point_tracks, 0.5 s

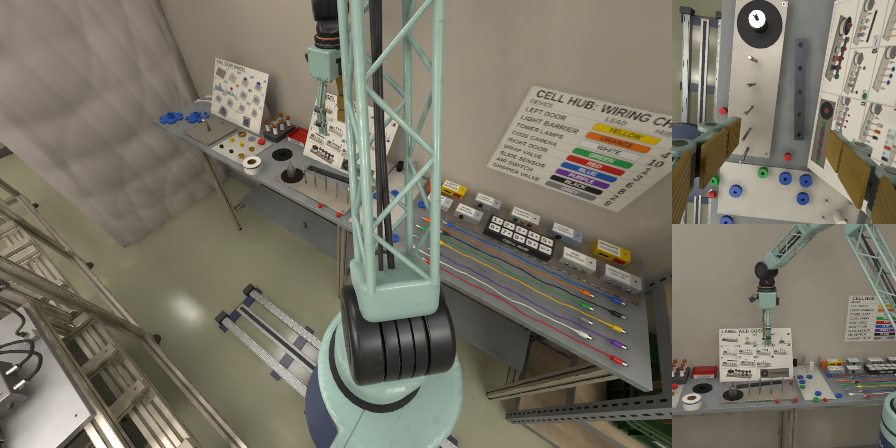R -13 -372 922, 2 64 77, 59 -63 51, 102. Base. Camera 771, 0 -63 -77
0: (330.3, 86.7, 0.829)
1: (321.2, 128.6, 0.891)
2: (340.9, 114.4, 0.953)
base: (0.000, 0.000, 0.000)

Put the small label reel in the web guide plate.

0: (294.4, 86.3, 0.860)
1: (287.4, 126.6, 0.922)
2: (308.6, 113.1, 0.985)
